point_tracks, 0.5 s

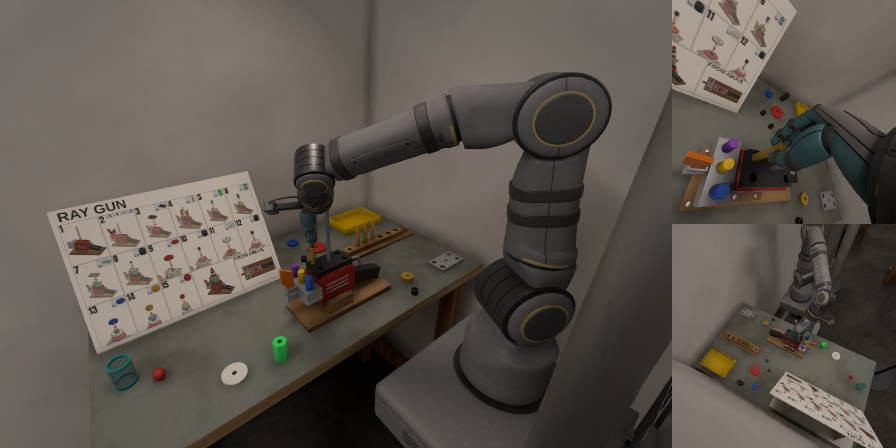R -52 32 668, 4 88 47, -12 -47 88, 7, tips 13 27 105, 21 46 106, 6 47 106. Base. Camera 507, -3 -89 -45
0: (306.2, 185.3, 0.611)
1: (311.0, 241.4, 0.656)
2: (310.3, 234.9, 0.680)
3: (0.013, 0.027, 0.105)
4: (0.021, 0.046, 0.106)
5: (0.006, 0.047, 0.106)
base: (0.000, 0.000, 0.000)

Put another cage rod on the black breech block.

0: (302.5, 147.6, 0.646)
1: (307.0, 205.7, 0.680)
2: (306.4, 196.7, 0.724)
3: (0.013, 0.017, 0.105)
4: (0.020, 0.060, 0.106)
5: (0.005, 0.060, 0.105)
